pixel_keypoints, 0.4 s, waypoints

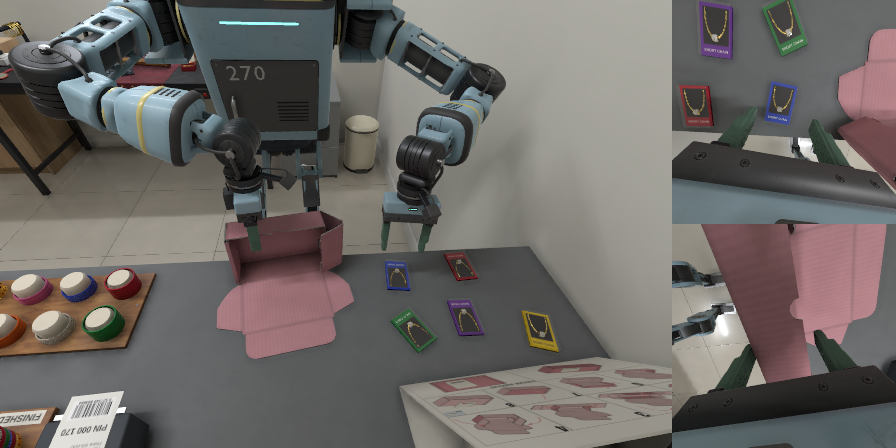R -178 17 670, -3 77 64, 24 63 -74, 80. L 152 48 689, -5 85 53, -100 -6 1, 73. Base. Camera 1374, 3 -72 -69

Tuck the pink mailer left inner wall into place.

R410441500418490497420531504 L575460501 B500500500
